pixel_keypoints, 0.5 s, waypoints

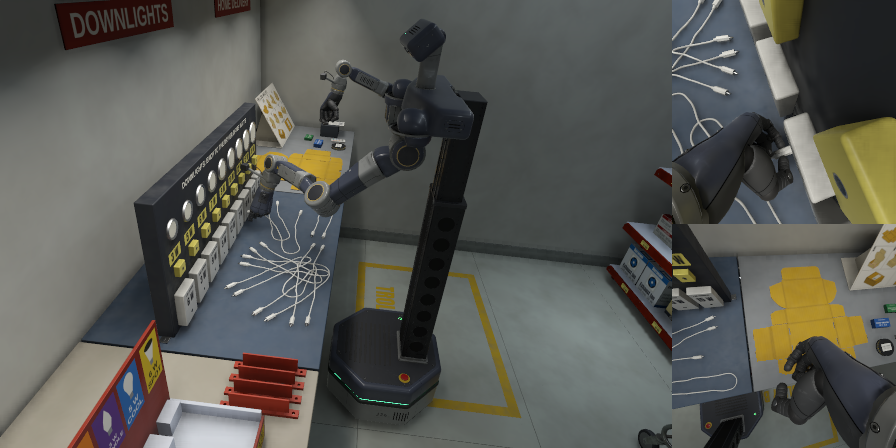R -23 -435 1822, 16 99 -3, -69 14 71, 10, tips 17 29 106, 18 65 108, 6 43 75, -10 41 66, -21 39 59. L -332 -43 1628, -44 38 82, 9 -88 46, 4, tips 15 -34 105, 18 -62 109, 7 -45 63, -10 -43 56, -22 -42 50. Base. Camera 850, 8 -86 -50

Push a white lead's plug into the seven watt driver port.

R489311500495350503493351497t500501500i499500500m500500500r499500500l500500500 L433460480425474483424486479t502506501i500496499m500501510r500502507l501502506
